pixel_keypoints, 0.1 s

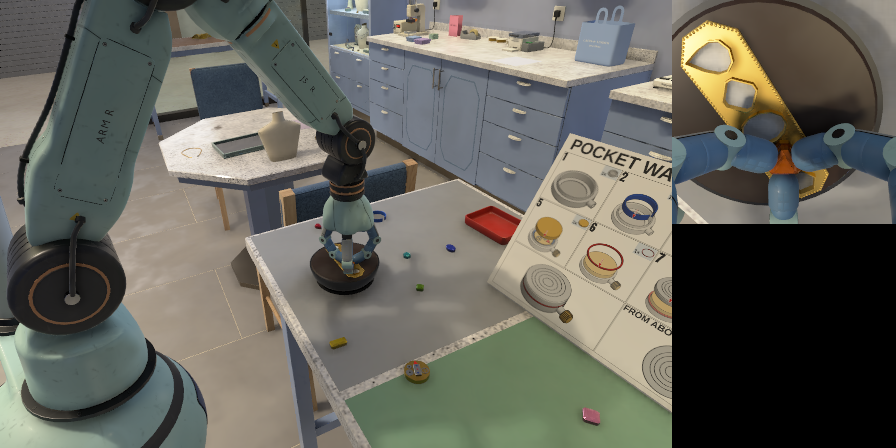R 26 77 824, 4 86 50, 82 26 -51, 11, tips 0 -13 132, 12 7 132, -12 7 132. Camera 534, -5 -86 -51

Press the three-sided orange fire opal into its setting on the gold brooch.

R511477501505555502521564499t500498500i502500500m498501500
